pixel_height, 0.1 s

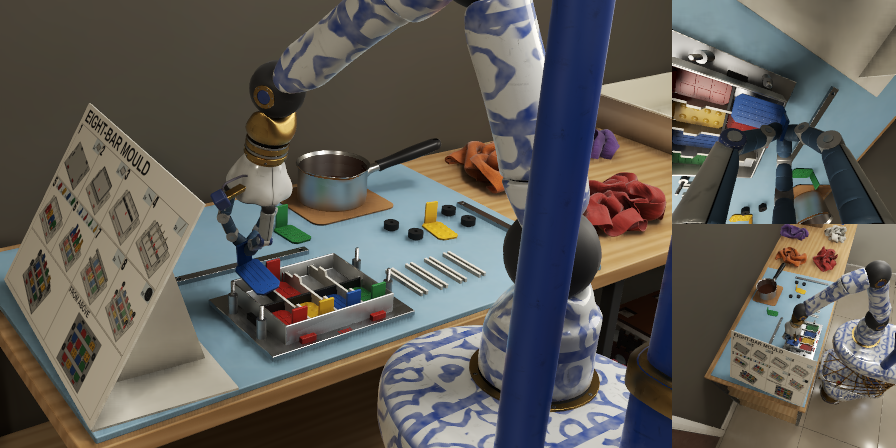R -105 591 1225, -17 97 17, -45 -23 86, 0, tips 0 -9 145, 4 4 144, -7 4 144. Base. Camera 701, 2 41 91, 100 -4 0

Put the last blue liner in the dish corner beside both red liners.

R247248101500501500524t499527481i484481484m523481478 B500500500
